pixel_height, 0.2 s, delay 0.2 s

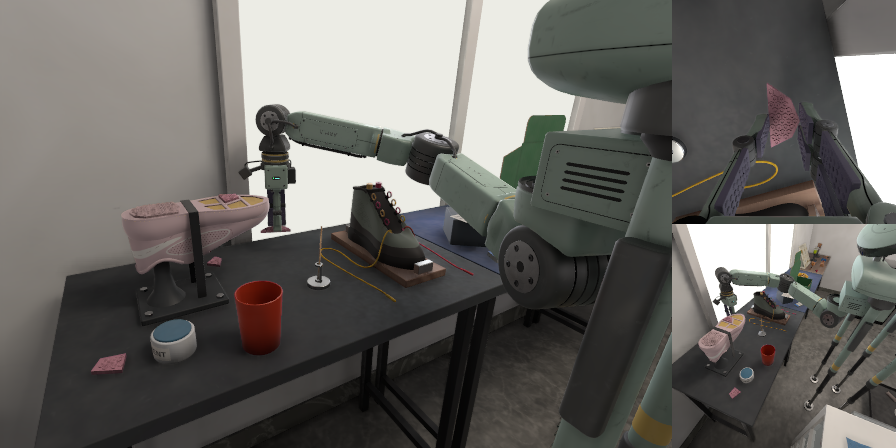R -140 305 848, 0 100 0, -19 0 98, 31. Base. Camera 383, 1 34 94, 100 -3 0

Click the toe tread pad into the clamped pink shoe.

R274200139500534499491 B500500500
